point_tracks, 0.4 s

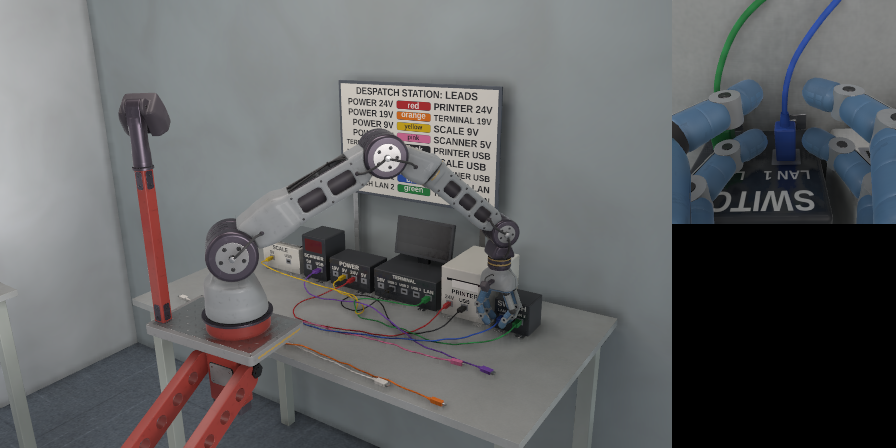R 431 253 1768, 5 95 31, -79 -16 60, 24, tips 19 -20 147, 18 20 147, -18 20 147, -18 -20 147. Base. Camera 1661, -4 -95 -31
0: (497.8, 276.1, 1.730)
1: (504.1, 319.6, 1.754)
2: (488.8, 315.5, 1.781)
3: (0.019, -0.020, 0.147)
4: (0.018, 0.020, 0.147)
5: (-0.018, 0.020, 0.147)
6: (-0.018, -0.020, 0.147)
base: (0.000, 0.000, 0.000)

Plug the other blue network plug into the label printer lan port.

0: (477.2, 264.9, 1.703)
1: (487.9, 309.7, 1.723)
2: (464.9, 304.8, 1.757)
3: (0.019, -0.030, 0.147)
4: (0.018, 0.030, 0.147)
5: (-0.018, 0.030, 0.147)
6: (-0.018, -0.030, 0.147)
